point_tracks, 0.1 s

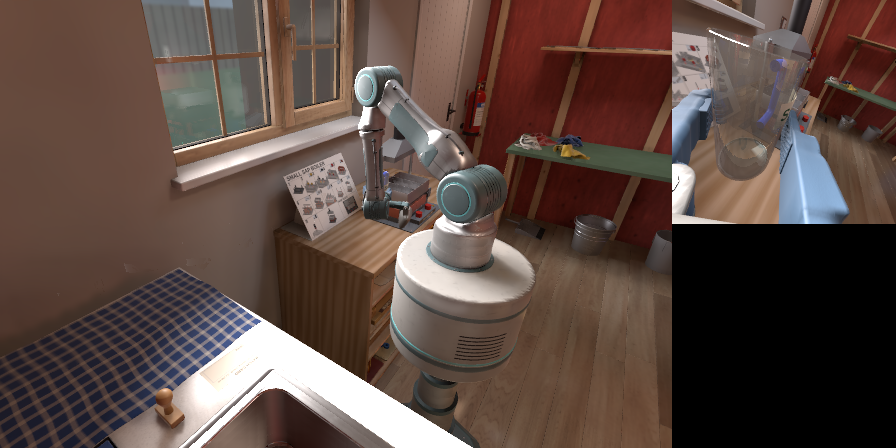R 202 -124 1418, 28 -29 91, 96 15 -24, 77. Base. Camera 822, 1 -88 -48
0: (381.6, 198.4, 1.308)
1: (374.3, 189.8, 1.429)
2: (398.8, 192.9, 1.406)
base: (0.000, 0.000, 0.000)

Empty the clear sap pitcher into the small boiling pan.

0: (365.7, 200.9, 1.284)
1: (356.4, 192.4, 1.402)
2: (379.1, 193.9, 1.391)
